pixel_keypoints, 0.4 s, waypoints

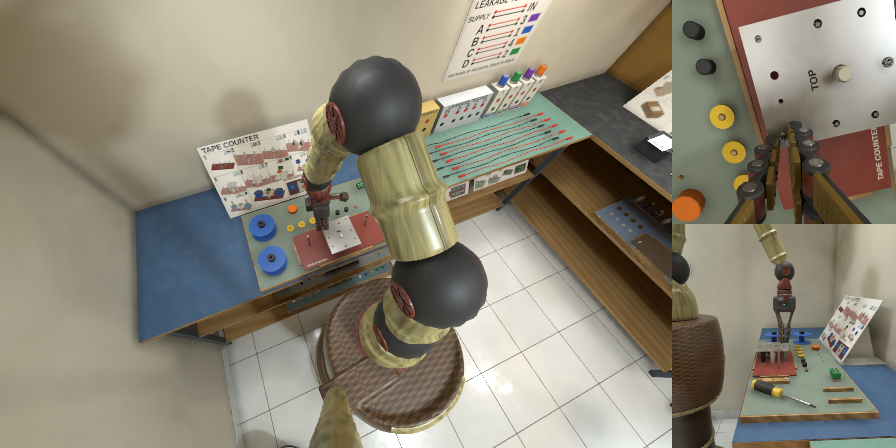R -52 3 948, 0 49 87, 18 86 -48, 8. Camera 1728, 0 -49 -87

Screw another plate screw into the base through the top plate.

R484472504488496499485500507
